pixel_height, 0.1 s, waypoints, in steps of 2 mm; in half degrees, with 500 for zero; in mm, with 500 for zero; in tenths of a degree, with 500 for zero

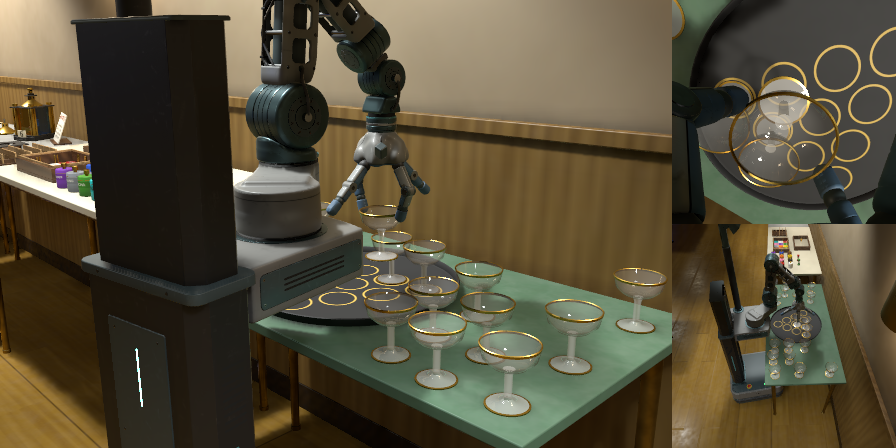R 86 340 1387, 0 100 0, -66 0 75, 84, tips 0 -52 157, 130 0 132, 0 52 158, -130 0 132. Base. Camera 1227, 0 26 97, 100 2 0

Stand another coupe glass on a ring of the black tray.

R381228422500501500485t500505499i500500500m500492499r500500500 B500500500
